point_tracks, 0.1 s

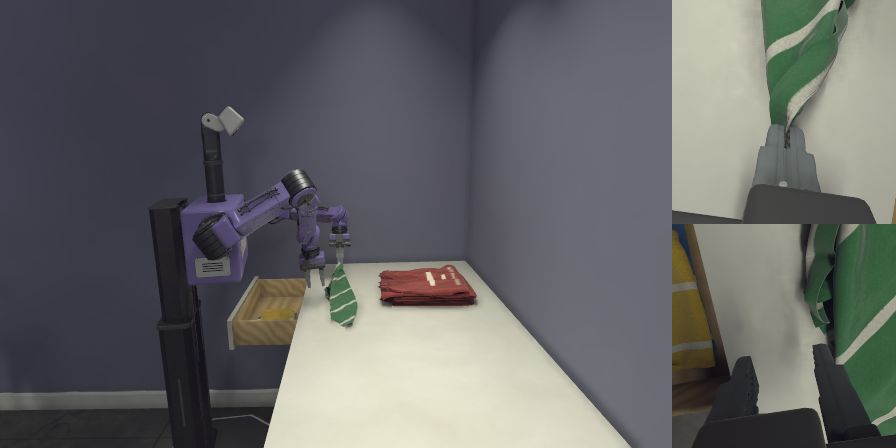R -78 228 1710, 13 91 39, 99 -12 -4, 43. L 18 166 1921, 2 97 -24, -100 3 3, 2. Base. Camera 1456, -3 -98 -21
0: (310.4, 254.4, 1.663)
1: (306.9, 282.7, 1.711)
2: (323.1, 280.8, 1.709)
10: (338.6, 234.2, 1.949)
11: (336.6, 261.2, 1.921)
12: (341.7, 261.1, 1.920)
base: (0.000, 0.000, 0.000)

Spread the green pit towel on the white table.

0: (318.1, 254.9, 1.655)
1: (312.5, 281.8, 1.710)
2: (328.1, 280.0, 1.715)
10: (338.7, 234.2, 1.949)
11: (336.8, 261.2, 1.921)
12: (341.7, 261.1, 1.920)
